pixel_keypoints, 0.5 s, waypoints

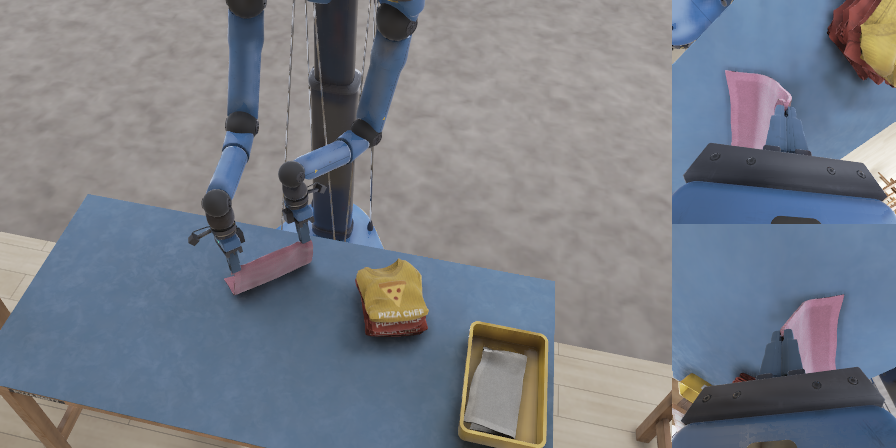R -291 123 1880, 13 80 58, -48 -46 75, 4. L -95 40 1954, 13 80 58, 48 46 -75, 3. Base. Camera 1691, 1 -64 -77

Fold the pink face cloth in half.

R397541499406589505404585501 L469497499476547501472538504 B500500500
